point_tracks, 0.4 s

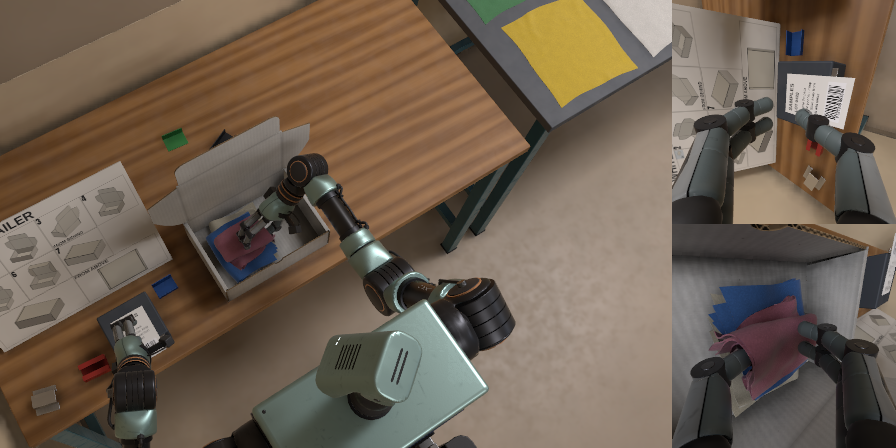R -195 36 1717, -57 66 50, -60 9 -80, 28, tips 0 -23 146, 12 22 146, -12 22 147. L -416 225 1501, -27 -29 92, 37 85 38, 22, tips 0 21 145, 12 -19 147, -12 -19 146. Base. Camera 2476, 6 -37 -93
0: (278.9, 204.0, 1.657)
1: (258.8, 237.4, 1.736)
2: (244.7, 239.5, 1.697)
3: (0.000, -0.023, 0.146)
4: (0.012, 0.022, 0.146)
5: (-0.012, 0.022, 0.147)
10: (132.7, 360.0, 1.391)
11: (136.6, 340.9, 1.510)
12: (126.6, 324.6, 1.493)
13: (0.000, 0.021, 0.145)
14: (0.012, -0.019, 0.147)
15: (-0.012, -0.019, 0.146)
base: (0.000, 0.000, 0.000)

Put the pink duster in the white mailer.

0: (282.5, 205.6, 1.656)
1: (262.1, 239.0, 1.734)
2: (248.1, 241.1, 1.696)
5: (-0.012, 0.023, 0.147)
10: (132.8, 359.9, 1.391)
11: (136.7, 340.9, 1.510)
12: (126.7, 324.4, 1.493)
